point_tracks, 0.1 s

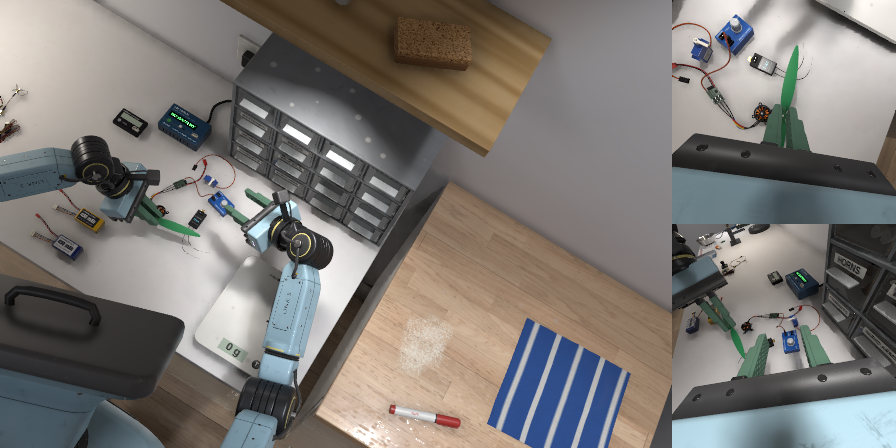R -195 -43 1490, -70 -44 56, 69 -61 39, 45. L -377 -15 1506, 34 49 80, -30 86 -40, 8. Camera 1479, 17 -38 -91
0: (278.3, 227.8, 1.423)
1: (227.8, 211.3, 1.477)
2: (251.3, 192.4, 1.503)
10: (119.1, 184.9, 1.410)
11: (149.8, 221.7, 1.501)
12: (155.3, 210.2, 1.512)

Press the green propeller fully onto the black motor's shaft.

0: (278.2, 227.8, 1.423)
1: (227.7, 211.3, 1.477)
2: (251.2, 192.3, 1.503)
10: (121.0, 180.1, 1.416)
11: (152.4, 215.5, 1.508)
12: (156.2, 207.2, 1.516)
